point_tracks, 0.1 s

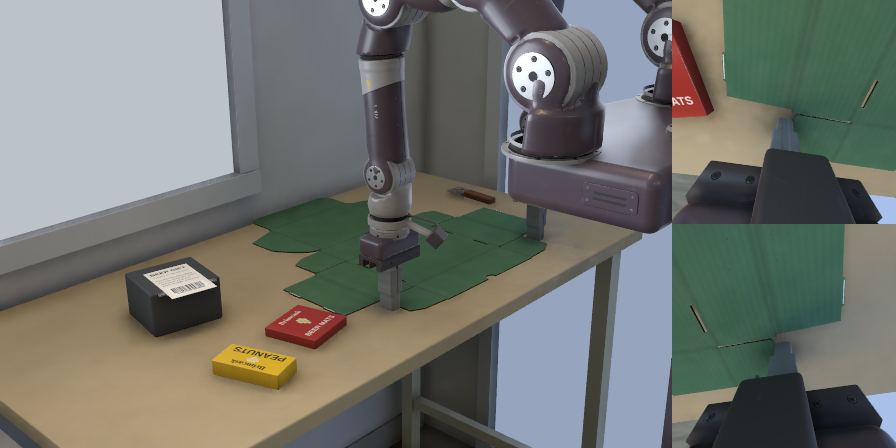R 392 18 1740, 3 94 35, 72 -27 65, 0. L 90 128 1467, 3 94 35, 72 -26 64, 0. Base. Camera 1426, -3 -94 -35
0: (537.6, 173.7, 1.698)
1: (531.6, 233.4, 1.734)
2: (537.4, 230.6, 1.746)
10: (388.7, 232.7, 1.426)
11: (393.2, 298.4, 1.474)
12: (385.0, 302.2, 1.461)
base: (0.000, 0.000, 0.000)

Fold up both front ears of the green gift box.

0: (536.7, 174.0, 1.696)
1: (530.4, 233.7, 1.732)
2: (536.2, 230.9, 1.745)
10: (389.8, 231.9, 1.428)
11: (394.5, 297.4, 1.477)
12: (386.1, 301.3, 1.463)
